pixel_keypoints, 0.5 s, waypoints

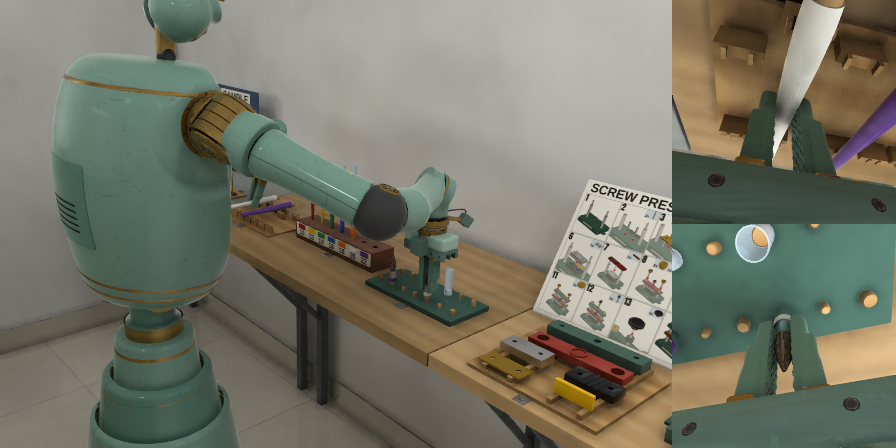R 194 127 1448, -1 94 33, 62 26 -74, 12. L -245 -65 2037, -30 95 9, 62 26 -74, 14. Base. Camera 647, 1 -94 -33

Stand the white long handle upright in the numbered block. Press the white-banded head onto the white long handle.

R588441517582519514588523520 L418379451425440473421437468 B500500500
